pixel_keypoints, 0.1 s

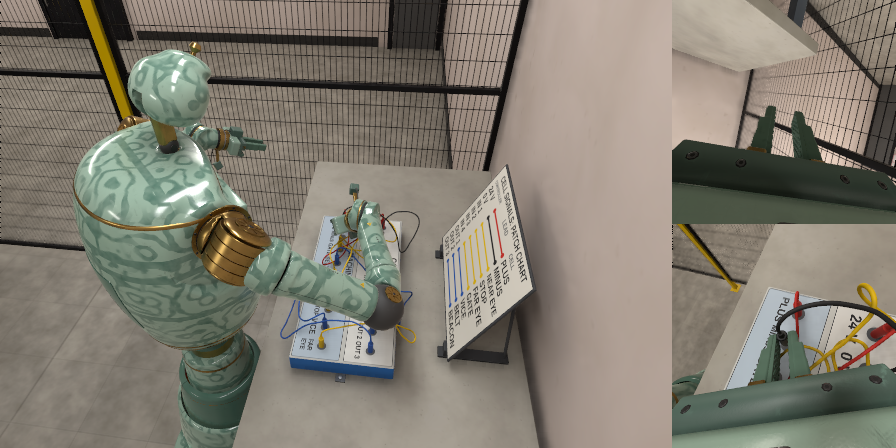R 23 5 1370, -24 12 96, 93 -27 26, 12. L -249 -260 1547, 82 2 57, -45 -58 67, 22. Base. Camera 1024, -2 -74 -67

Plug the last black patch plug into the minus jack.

R518494500504503502510501499 L390374500 B500500500
